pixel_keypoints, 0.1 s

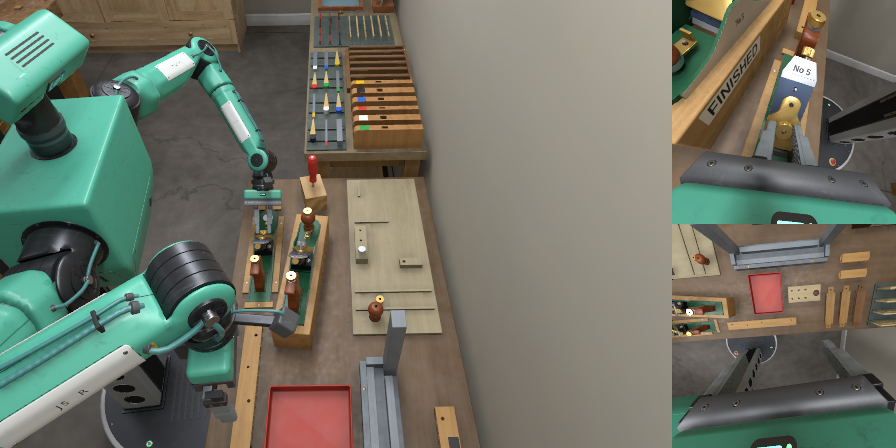R -145 199 614, 1 65 76, 12 75 -65, 110. L -222 17 1375, 0 100 8, -99 1 -14, 24. Base. Camera 1116, -1 -65 -76

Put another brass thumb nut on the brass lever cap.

R374653500 L427448500422506507432506494 B500500500
